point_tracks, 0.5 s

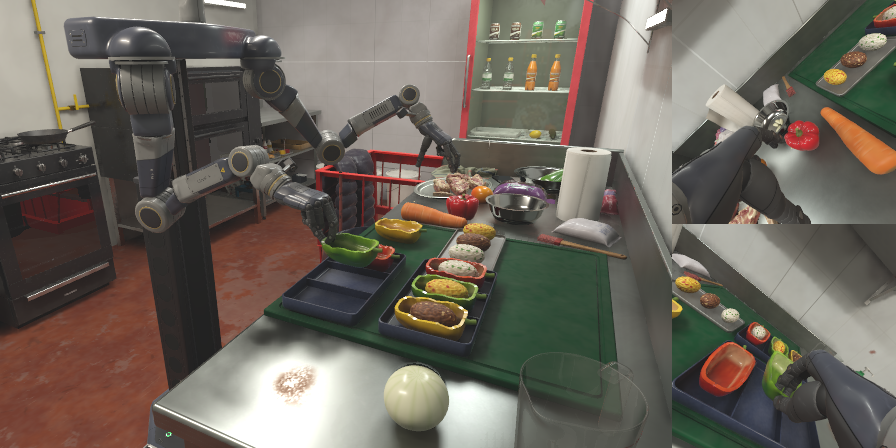R -21 29 957, 33 93 16, 82 -19 -54, 1, tips 15 40 125, 23 56 125, 6 55 126, -10 42 56, -22 41 51. L 318 -184 1428, 1 94 35, -82 -19 54, 96, tips 15 13 123, 24 -106 124, 6 -107 125, -10 -41 66, -21 -39 60. Base. Camera 1350, -1 -94 -35
0: (306.1, 183.6, 0.938)
1: (321.1, 237.6, 0.963)
2: (328.9, 235.9, 0.951)
3: (0.015, 0.040, 0.125)
4: (0.023, 0.056, 0.125)
5: (0.006, 0.055, 0.126)
6: (-0.010, 0.042, 0.056)
7: (-0.022, 0.041, 0.051)
10: (437.7, 127.1, 1.386)
11: (418.1, 163.0, 1.459)
12: (452.4, 167.5, 1.397)
13: (0.015, 0.013, 0.123)
14: (0.024, -0.106, 0.124)
15: (0.006, -0.107, 0.125)
16: (-0.010, -0.041, 0.066)
17: (-0.021, -0.039, 0.060)
base: (0.000, 0.000, 0.000)

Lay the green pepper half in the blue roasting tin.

0: (304.3, 186.9, 0.935)
1: (319.6, 241.0, 0.959)
2: (327.1, 239.3, 0.948)
3: (0.015, 0.054, 0.120)
4: (0.022, 0.048, 0.123)
5: (0.005, 0.047, 0.122)
7: (-0.022, 0.042, 0.051)
10: (437.6, 127.0, 1.386)
11: (418.1, 162.9, 1.459)
12: (452.3, 167.5, 1.396)
16: (-0.010, -0.040, 0.066)
